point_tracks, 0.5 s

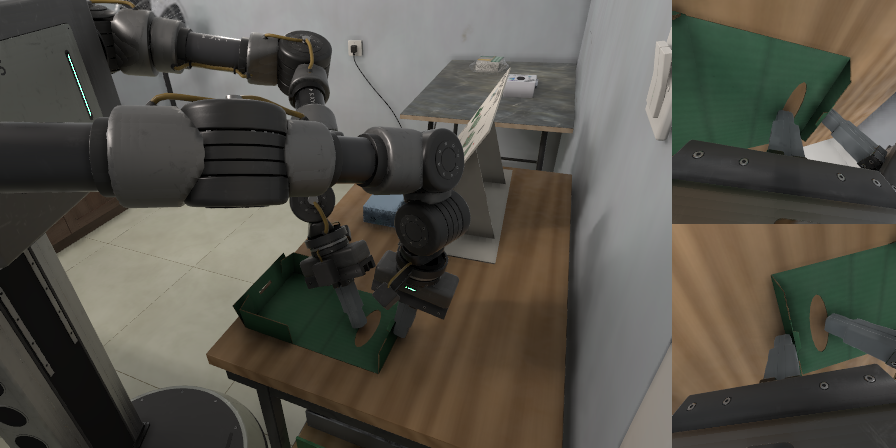R 104 162 686, -9 79 60, -89 -34 31, 0. L 36 156 718, 36 93 7, 79 -27 -55, 0. Camera 536, -7 -84 -54
0: (417.0, 270.3, 0.614)
1: (407.1, 328.9, 0.683)
2: (395.2, 323.6, 0.689)
10: (330.3, 250.3, 0.711)
11: (361.9, 317.1, 0.713)
12: (351.9, 319.0, 0.724)

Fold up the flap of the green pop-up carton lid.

0: (417.8, 273.0, 0.616)
1: (417.6, 334.3, 0.678)
2: (405.1, 330.1, 0.686)
10: (329.8, 248.0, 0.708)
11: (360.8, 315.4, 0.711)
12: (350.6, 317.1, 0.722)
